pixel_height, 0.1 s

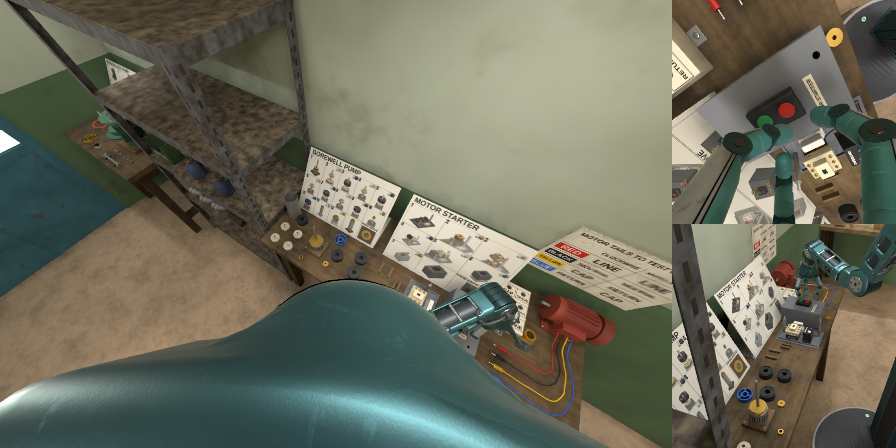R 438 769 113, 0 100 0, -100 0 9, 32, tips 0 1 150, 32 18 152, -30 17 153. Base. Camera 912, 0 85 52, 100 0 0

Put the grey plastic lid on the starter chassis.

R471319129500496500501t500501500i501500500m500500500 B500500500
